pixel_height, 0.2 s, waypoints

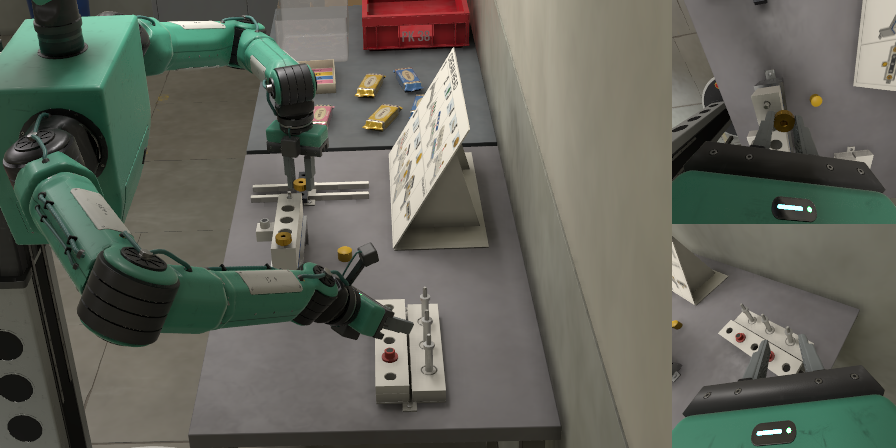R 41 1037 1461, 62 60 50, 62 0 -78, 42. L -121 1036 1936, 1 100 1, 94 0 -34, 28. Base. Camera 1195, -3 51 86, 100 5 0

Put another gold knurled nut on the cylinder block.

R393318159 L289180156499479501490 B500500500
